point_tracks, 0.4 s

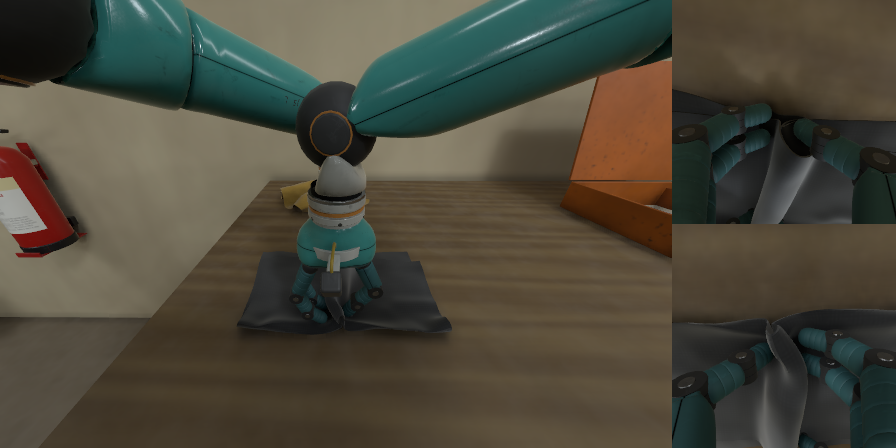R 0 119 319, 0 87 50, -100 -1 1, 18, tips 0 -17 141, 12 20 143, -12 17 143. L 1 53 442, 0 89 45, 99 -5 10, 18, tips 0 17 141, 12 -18 144, -12 -19 143. Base. Head 0 28. Camera 269, 0 -88 -47
0: (335.4, 235.9, 0.259)
1: (348.7, 308.0, 0.319)
2: (321.6, 307.8, 0.319)
3: (0.000, -0.017, 0.141)
4: (0.012, 0.020, 0.143)
5: (-0.012, 0.017, 0.143)
10: (335.6, 191.0, 0.388)
11: (345.3, 249.5, 0.444)
12: (325.9, 250.7, 0.440)
13: (0.000, 0.017, 0.141)
14: (0.012, -0.018, 0.144)
15: (-0.012, -0.019, 0.143)
base: (0.000, 0.000, 0.000)
head: (0.001, 0.489)

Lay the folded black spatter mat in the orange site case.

0: (335.8, 239.8, 0.261)
1: (351.8, 310.9, 0.320)
2: (320.5, 310.9, 0.320)
3: (0.000, -0.022, 0.145)
4: (0.012, 0.021, 0.146)
5: (-0.012, 0.019, 0.146)
10: (335.2, 193.3, 0.390)
11: (346.7, 251.0, 0.446)
12: (324.6, 252.6, 0.442)
13: (0.000, 0.022, 0.145)
14: (0.012, -0.019, 0.146)
15: (-0.012, -0.019, 0.147)
